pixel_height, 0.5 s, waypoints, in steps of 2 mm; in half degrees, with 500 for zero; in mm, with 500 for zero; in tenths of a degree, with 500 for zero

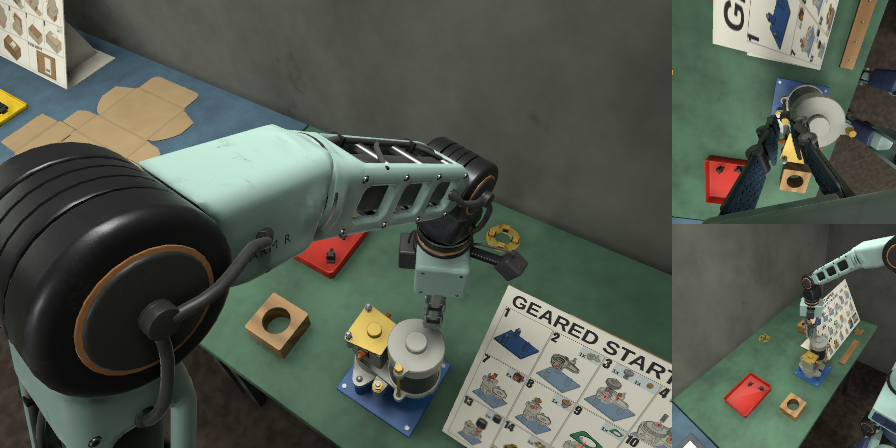R 79 648 330, -1 100 0, -16 -1 -99, 16. Base. Camera 1719, -8 79 61, 100 10 0

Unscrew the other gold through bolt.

R432309535498634499500 B500500500
